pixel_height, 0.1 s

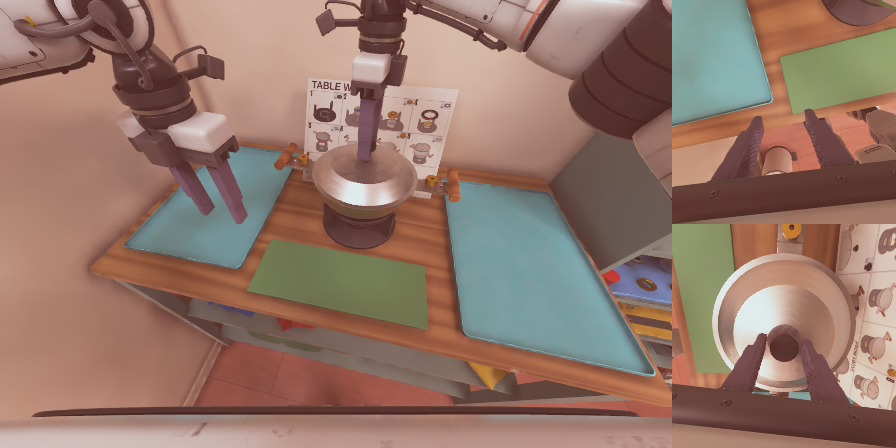R 66 257 431, 0 100 0, 35 0 94, 48. L -199 287 271, 0 100 0, 96 0 -29, 58. Base. Head 0 50. Camera 494, 0 77 64, 100 0 0

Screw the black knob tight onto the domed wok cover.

R366145236500442500500 L222210207 B500500500
